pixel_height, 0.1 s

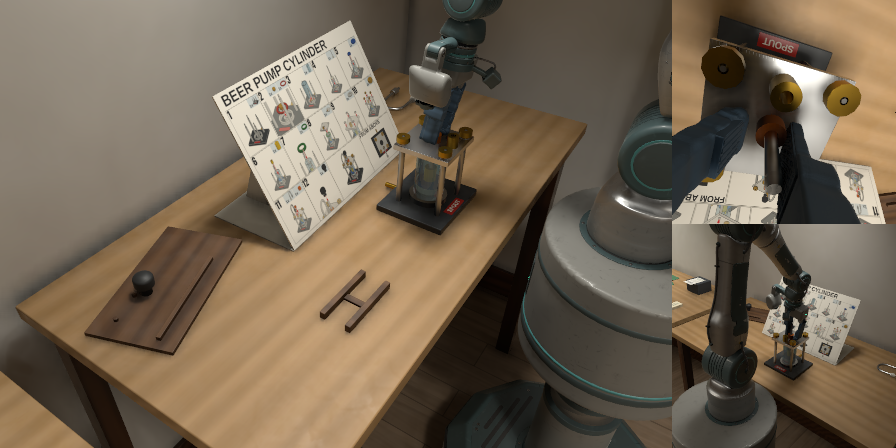R 170 536 932, -18 98 -5, -56 -15 -82, 31. Base. Camera 695, 0 62 78, 100 0 0

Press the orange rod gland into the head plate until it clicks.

R430134159500500500506 B500500500
